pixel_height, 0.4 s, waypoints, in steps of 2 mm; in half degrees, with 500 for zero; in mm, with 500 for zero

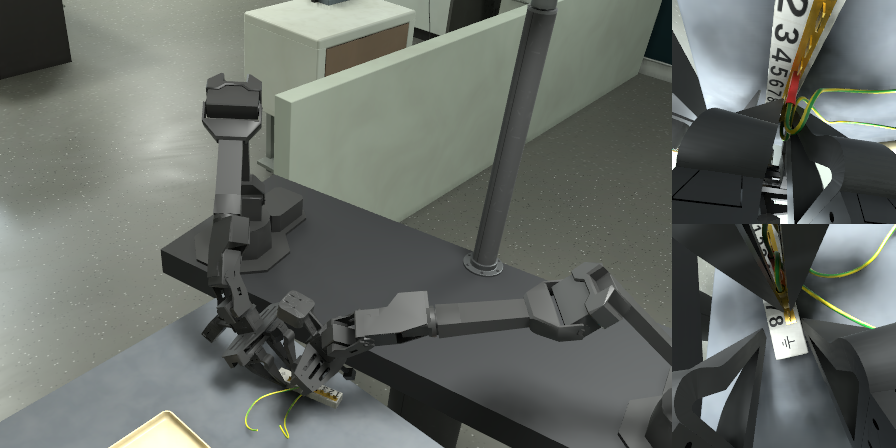R -30 883 831, 54 80 -26, -47 2 -88, 33. L -12 863 812, -49 82 28, -47 2 -88, 4. Camera 1746, 4 56 83, 100 -6 0

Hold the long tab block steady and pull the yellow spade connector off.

R287375431500502499499 L295374441501499499496
